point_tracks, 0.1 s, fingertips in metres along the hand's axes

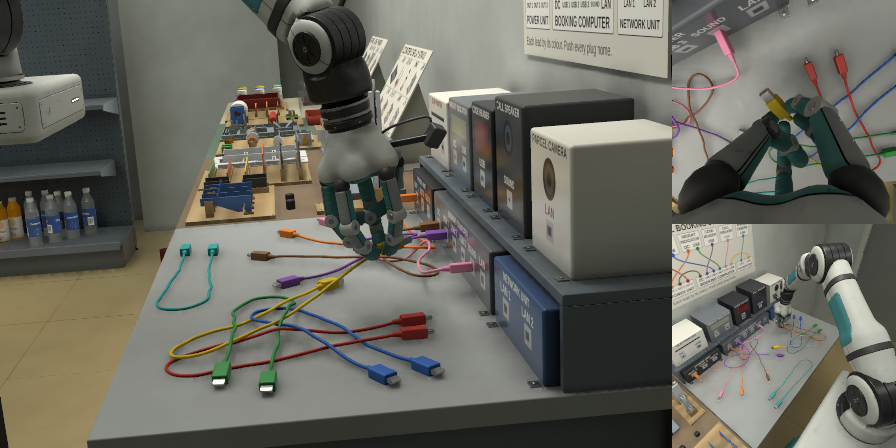R 55 22 1137, 26 93 26, -91 32 -26, 30, tips 0 28 100, 14 -4 147, 12 17 146, -12 16 146, -13 -4 148. Base. Camera 379, -7 -97 -23
0: (355.0, 148.2, 1.107)
1: (397.8, 234.6, 1.144)
2: (361.2, 248.0, 1.131)
3 thumb: (0.000, 0.028, 0.100)
4 index: (0.014, -0.004, 0.147)
5 middle: (0.012, 0.017, 0.146)
6 ring: (-0.012, 0.016, 0.146)
7 little: (-0.013, -0.004, 0.148)
base: (0.000, 0.000, 0.000)

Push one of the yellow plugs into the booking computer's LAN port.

0: (370.9, 184.1, 1.103)
1: (422.5, 267.1, 1.132)
2: (384.5, 281.7, 1.131)
4 index: (0.003, -0.003, 0.142)
5 middle: (0.013, 0.017, 0.147)
6 ring: (-0.012, 0.017, 0.146)
7 little: (-0.004, -0.003, 0.143)
